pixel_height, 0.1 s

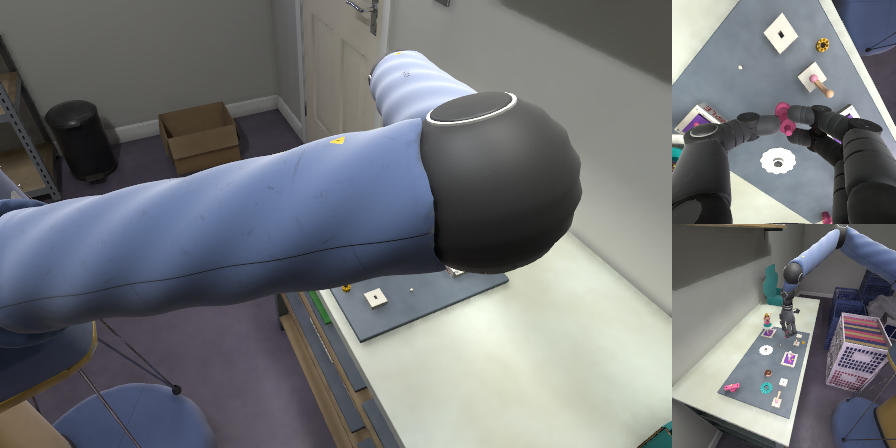R 114 672 662, -3 100 2, -94 -3 33, 7, tips 0 -15 157, 15 13 159, -15 15 160. Camera 764, 1 69 72, 100 -1 0

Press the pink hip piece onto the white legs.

R369222101501482502493t500511493i500490495m500488494
